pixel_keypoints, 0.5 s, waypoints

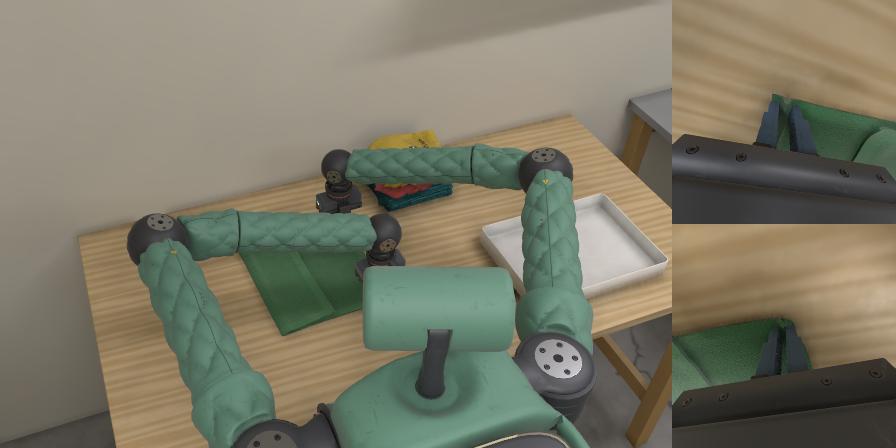R 8 11 1993, 0 73 68, 92 -26 28, 8. L 105 172 1821, 0 73 68, -92 27 -28, 14. Base. Camera 1389, -1 -73 -68

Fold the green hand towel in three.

R502454500498506501506503500 L540556500534609501544605499 B500500500
